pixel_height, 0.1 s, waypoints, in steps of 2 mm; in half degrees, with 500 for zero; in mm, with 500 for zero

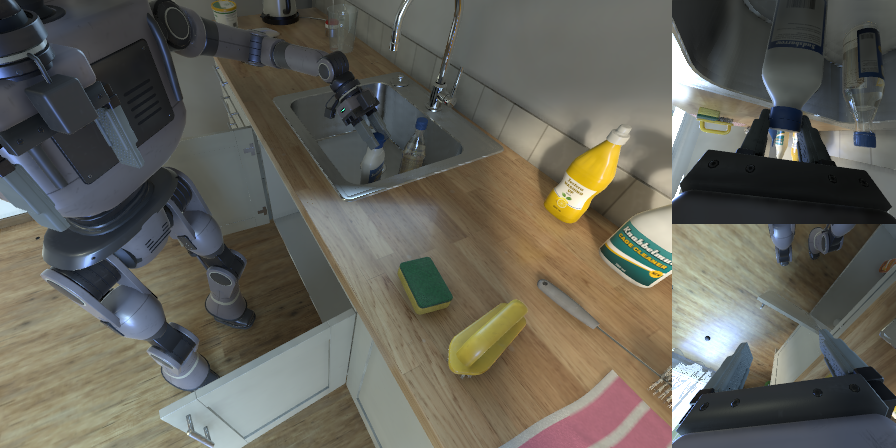R -253 236 259, 0 100 -1, 33 1 95, 94. L 120 479 710, 57 64 -51, 67 -1 74, 39. Camera 1445, 2 75 66, 100 -2 0

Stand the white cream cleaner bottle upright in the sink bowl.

R091183604501500500500 L377143477500500500490
